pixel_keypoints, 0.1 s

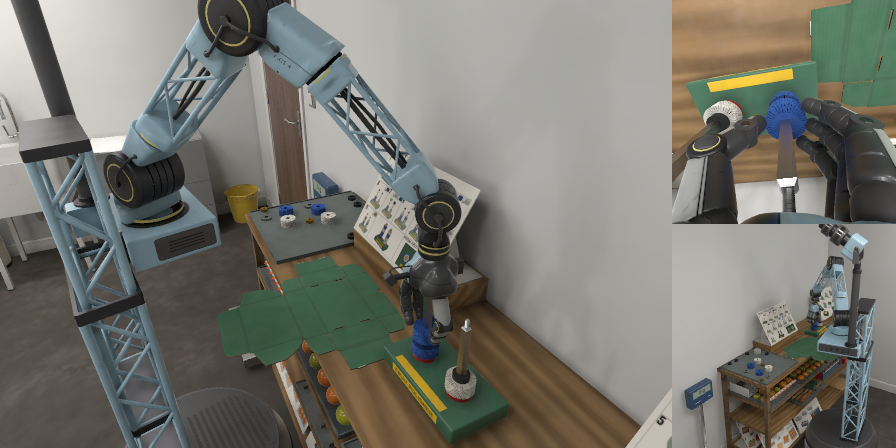R 197 213 902, 4 89 45, -22 -44 87, 52, tips 0 -36 176, 30 31 177, 0 39 178, -30 30 177. Base. Camera 740, -5 -89 -45

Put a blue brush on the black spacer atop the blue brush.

R594577500597660506585634493t500500500i500500500m500499500r500500500 B500500500
